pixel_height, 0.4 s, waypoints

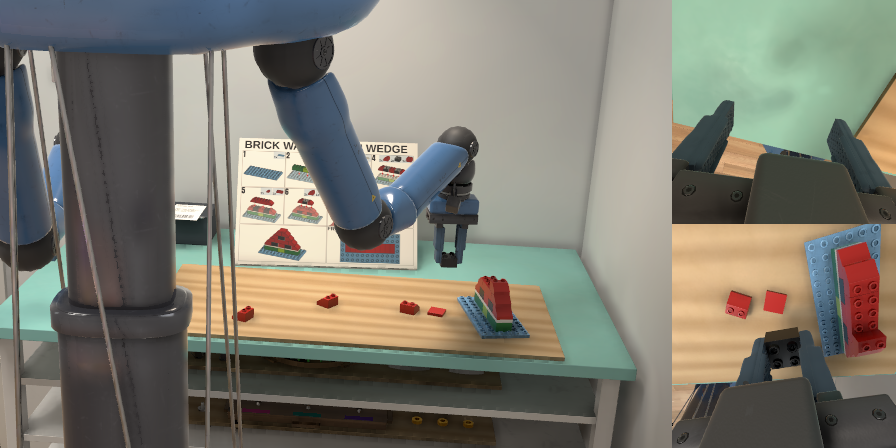R 247 629 1748, -1 100 -1, 100 1 5, 30. L -482 654 1750, 0 100 0, 100 0 4, 94. Base. Camera 767, 1 31 95, 100 -4 0

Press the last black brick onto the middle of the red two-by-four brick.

R489260131501493499470 B500500500
